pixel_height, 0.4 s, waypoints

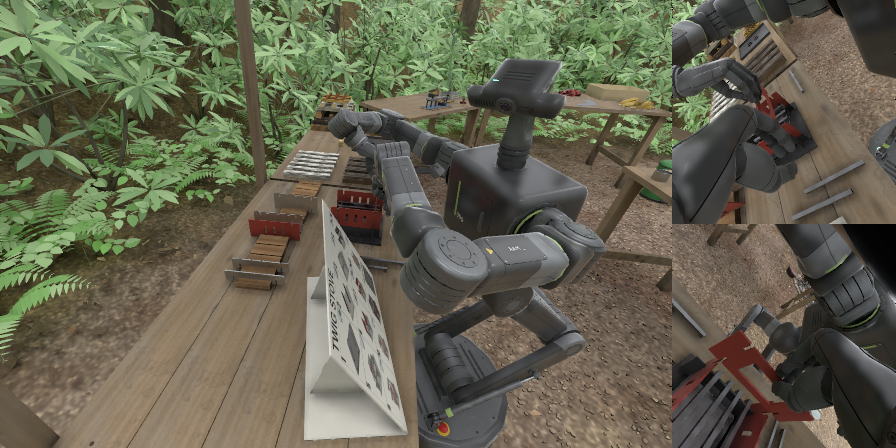R 158 454 916, 12 96 -25, 99 -12 1, 0, tips 16 40 124, 22 52 126, 5 51 125, -12 48 121, -28 49 109. L 163 443 733, 0 100 4, -17 4 -99, 13, tips 15 -33 124, 23 -60 125, 6 -61 126, -10 -40 66, -22 -39 59. Base. Camera 644, 2 56 83, 100 -4 0

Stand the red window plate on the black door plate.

R378185177498501500500t500533483i496476488m500492495r500498499l500500500 L388208201t500500500i500500500m500500500r500500500l500500500
